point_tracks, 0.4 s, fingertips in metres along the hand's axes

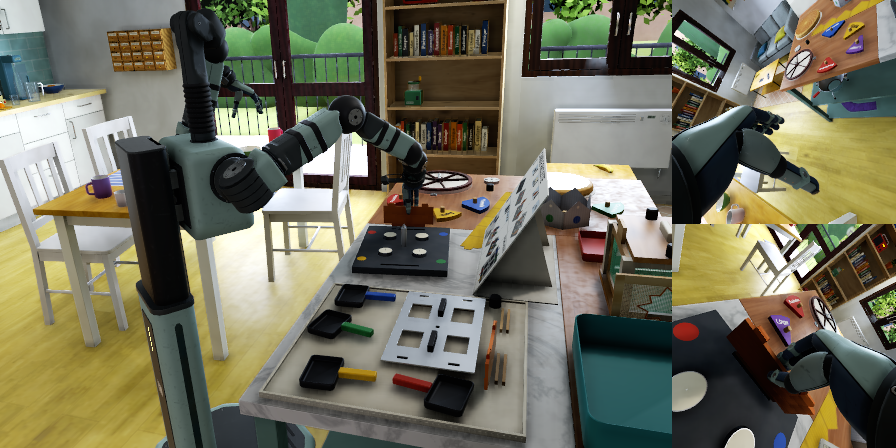R 219 -44 1703, 5 93 36, 7 -36 93, 1, tips 13 30 104, 18 45 105, 4 43 105, -10 41 102. L -300 -375 1906, 5 93 36, -86 23 -46, 81, tips 13 10 103, 18 -89 104, 3 -89 105, -11 -90 102. Base. Camera 1518, -5 -93 -36
0: (407.2, 170.2, 1.660)
1: (407.6, 209.8, 1.693)
2: (407.3, 207.4, 1.713)
3 thumb: (0.013, 0.030, 0.104)
4 index: (0.018, 0.045, 0.105)
5 middle: (0.004, 0.043, 0.105)
6 ring: (-0.010, 0.041, 0.102)
10: (242.4, 75.7, 1.863)
11: (232.4, 114.2, 1.882)
12: (260.0, 110.1, 1.929)
13 thumb: (0.013, 0.010, 0.103)
14 index: (0.018, -0.089, 0.104)
15 middle: (0.003, -0.089, 0.105)
16 ring: (-0.011, -0.090, 0.102)
base: (0.000, 0.000, 0.000)

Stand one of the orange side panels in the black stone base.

0: (406.3, 171.5, 1.661)
1: (407.2, 210.8, 1.696)
2: (406.8, 208.5, 1.715)
3 thumb: (0.012, 0.043, 0.100)
4 index: (0.017, 0.037, 0.102)
5 middle: (0.004, 0.039, 0.103)
6 ring: (-0.010, 0.039, 0.101)
10: (242.3, 75.7, 1.863)
11: (232.3, 114.2, 1.882)
12: (260.0, 110.1, 1.929)
